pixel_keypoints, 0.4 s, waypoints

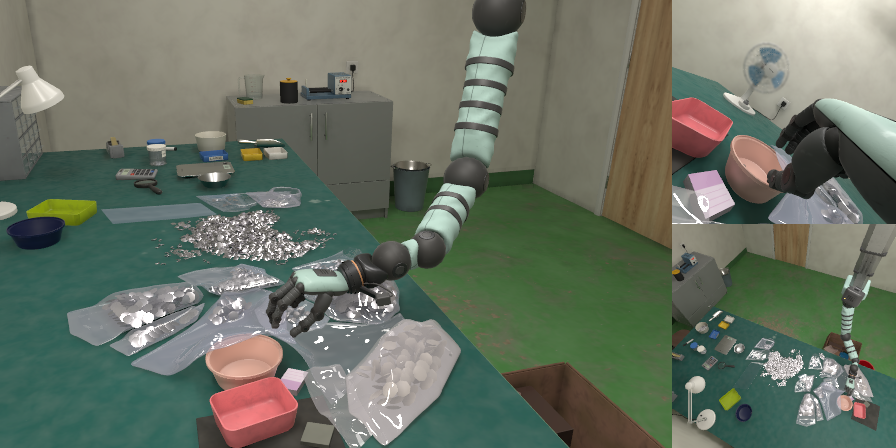R -93 186 1075, -59 80 7, -72 -49 -49, 30, tips 15 23 124, 22 68 125, 5 68 125, -11 40 66, -27 38 60. Base. Camera 661, 1 -93 -36

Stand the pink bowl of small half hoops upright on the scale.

R481605511455689513433671511t500501500i500501500m500500500r500500500l500500500 B500500500
